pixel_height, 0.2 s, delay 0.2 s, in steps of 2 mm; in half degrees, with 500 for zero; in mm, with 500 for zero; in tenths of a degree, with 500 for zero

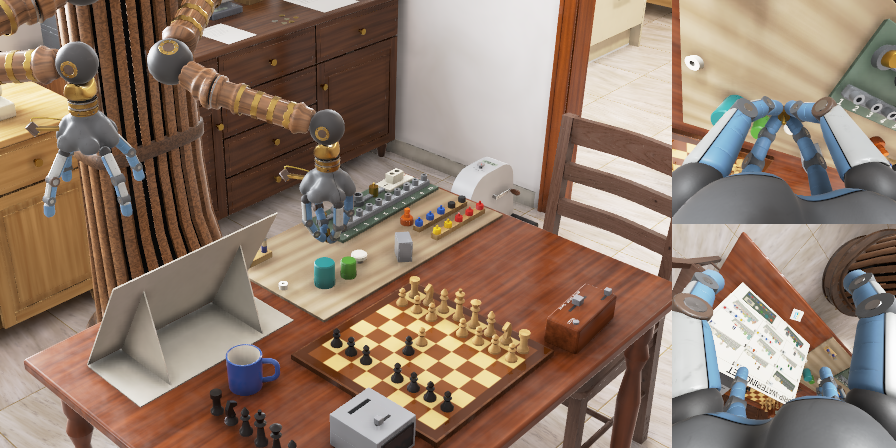R -509 953 1826, 0 100 0, 70 0 72, 195, tips 0 -110 179, 109 0 179, 0 109 179, -109 0 179. L -26 1206 2079, 0 100 0, -44 0 90, 12, tips 0 15 178, 15 -1 179, 0 -17 179, -17 0 178. Base. Camera 2042, 0 49 87, 100 1 0

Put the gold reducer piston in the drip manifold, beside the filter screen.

R095190545500500500500t500500500i500500500m500500500r500500500 L338204433501516500488t500486492i479501487m501521487r519499489 B500500500
